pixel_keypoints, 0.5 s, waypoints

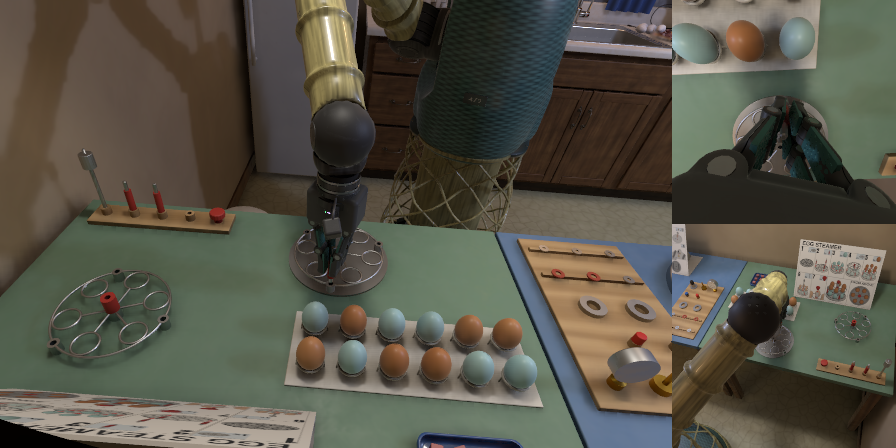R -6 60 660, -6 78 62, -92 -28 26, 8. Base. Camera 541, 6 -78 -62

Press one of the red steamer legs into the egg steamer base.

R501473516502559515491554512
